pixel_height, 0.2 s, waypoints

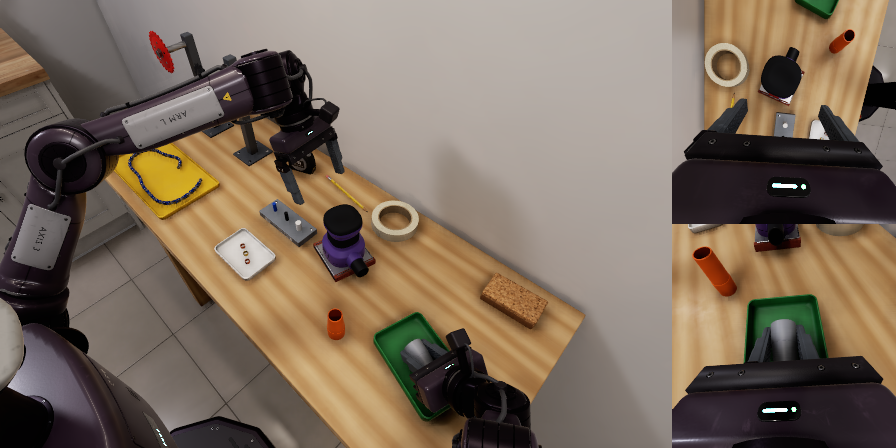R 124 681 278, -36 64 68, 88 0 47, 33. L -51 505 549, 25 94 -23, -68 0 -74, 104. Camera 706, -3 75 66, 100 3 0

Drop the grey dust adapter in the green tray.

R416351026500500500519 L318181201
